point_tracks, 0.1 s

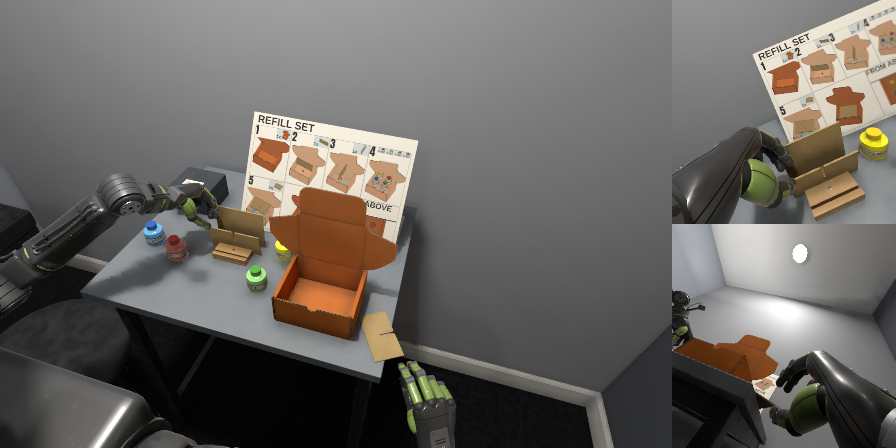R 134 290 745, -25 -59 77, 1 -80 -60, 26, tips 15 26 125, 23 67 125, 6 67 126, -10 40 66, -21 39 59. L -302 -11 930, 32 64 70, -25 77 -59, 15, tips 15 -32 125, 24 -62 126, 6 -62 125, -10 -40 66, -21 -39 59. Base. Camera 1506, 3 -76 -65
0: (433.2, 437.9, 0.653)
1: (403.6, 381.1, 0.759)
2: (406.5, 367.6, 0.731)
3: (0.015, 0.026, 0.125)
4: (0.023, 0.067, 0.125)
5: (0.006, 0.067, 0.126)
6: (-0.010, 0.040, 0.066)
7: (-0.021, 0.039, 0.059)
10: (178.3, 182.4, 0.846)
11: (205.1, 223.9, 0.920)
12: (211.6, 212.7, 0.941)
13: (0.015, -0.032, 0.125)
14: (0.024, -0.062, 0.126)
15: (0.006, -0.062, 0.125)
16: (-0.010, -0.040, 0.066)
17: (-0.021, -0.039, 0.059)
base: (0.000, 0.000, 0.000)

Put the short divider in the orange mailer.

0: (430.8, 433.7, 0.658)
1: (401.9, 377.5, 0.764)
2: (404.7, 364.3, 0.736)
3: (0.015, 0.027, 0.125)
5: (0.006, 0.066, 0.126)
10: (178.5, 182.4, 0.847)
11: (205.2, 223.9, 0.920)
12: (211.7, 212.8, 0.941)
15: (0.006, -0.061, 0.125)
16: (-0.010, -0.040, 0.065)
17: (-0.021, -0.039, 0.060)
